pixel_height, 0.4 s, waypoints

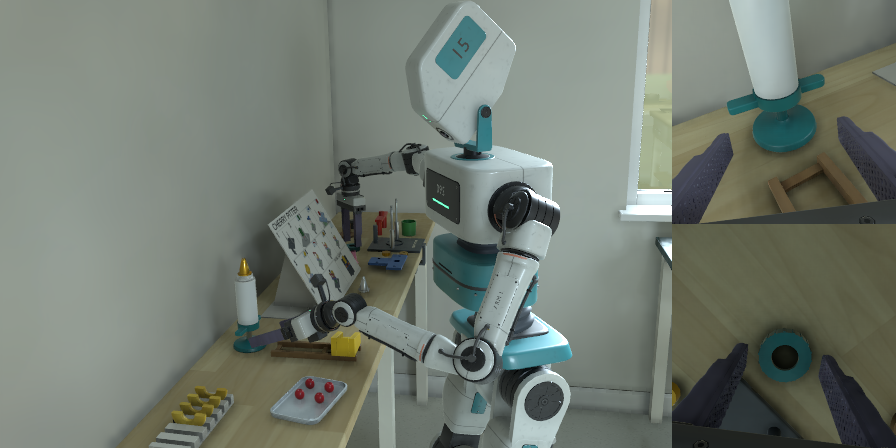R 29 704 2374, 0 100 0, -45 0 89, 71. L -186 691 1573, -75 42 52, 57 1 82, 103. Base. Camera 739, -1 26 97, 100 4 0

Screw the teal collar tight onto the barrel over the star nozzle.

R351245016500500500500 L269332048 B500500500
